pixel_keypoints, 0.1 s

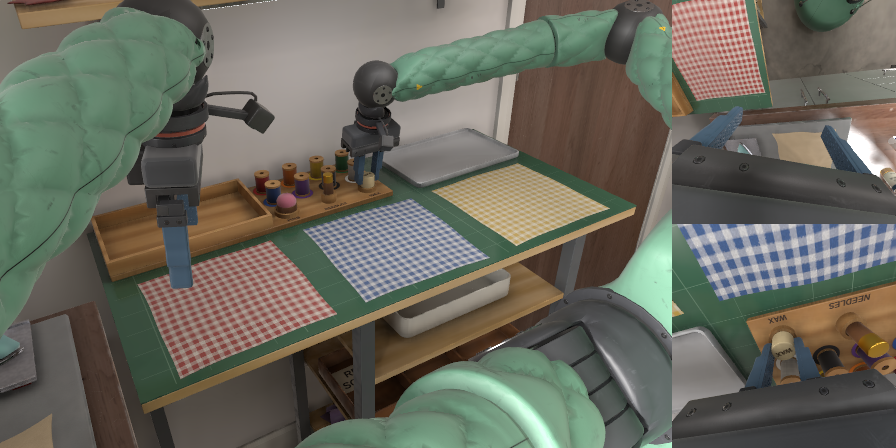R 65 -102 1186, -5 76 64, -88 27 -39, 28. L -161 20 597, -4 86 51, 17 51 -85, 110. Base. Camera 574, -4 -85 -52

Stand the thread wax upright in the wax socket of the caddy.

R535357503537427502521434504 L337369500345580500352482500 B500500500
